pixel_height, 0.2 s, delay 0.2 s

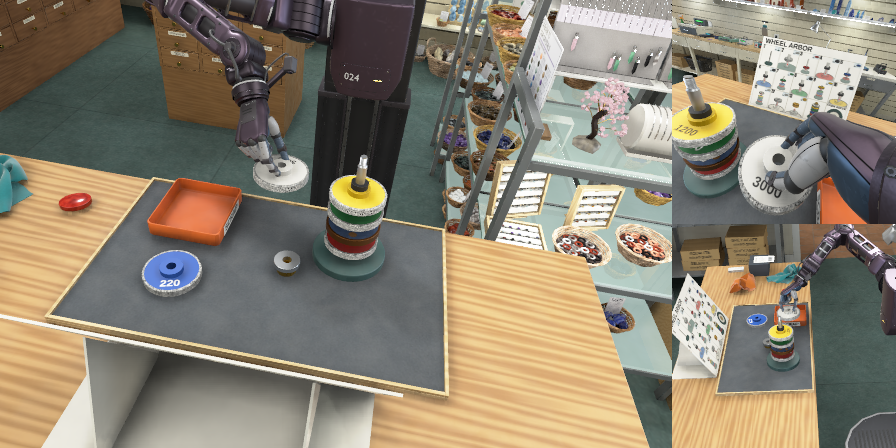R -52 488 705, 51 86 -11, -22 0 -98, 20, tips 13 17 104, 12 62 105, 6 38 53, -9 35 47, -18 34 43. Base. Camera 661, 6 66 75, 100 -10 0

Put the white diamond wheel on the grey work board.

R276206070500500500485t502520495i502481495m500500500r500500500l501499501 B500500500
